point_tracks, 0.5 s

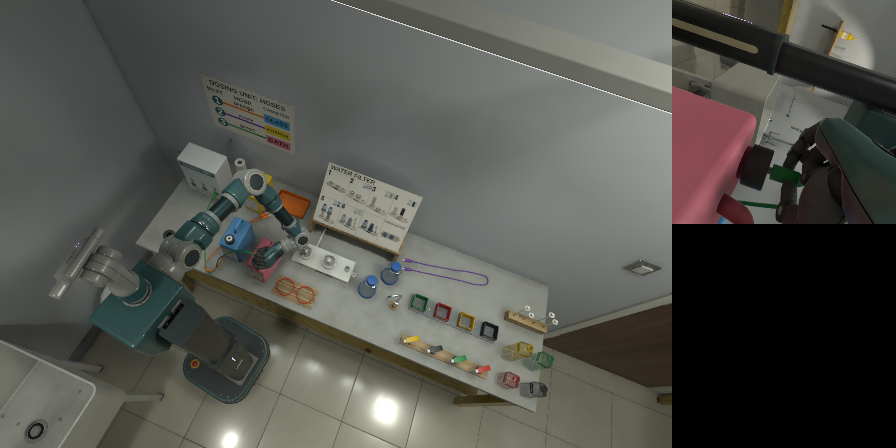R -345 141 1502, -94 -2 33, -20 83 -52, 0, tips 12 37 104, 18 61 107, 7 45 63, -10 43 56, -22 42 51. Base. Camera 1631, 9 -46 -88
0: (278.2, 258.3, 1.463)
1: (253.4, 254.6, 1.508)
2: (251.8, 258.9, 1.497)
3: (0.012, 0.037, 0.104)
4: (0.018, 0.061, 0.107)
5: (0.007, 0.045, 0.063)
6: (-0.010, 0.043, 0.056)
7: (-0.022, 0.042, 0.051)
base: (0.000, 0.000, 0.000)

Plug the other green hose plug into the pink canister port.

0: (278.7, 259.1, 1.476)
1: (253.3, 254.9, 1.514)
2: (251.8, 259.0, 1.504)
3: (0.020, 0.057, 0.092)
4: (0.022, 0.040, 0.094)
5: (0.006, 0.045, 0.063)
6: (-0.011, 0.043, 0.057)
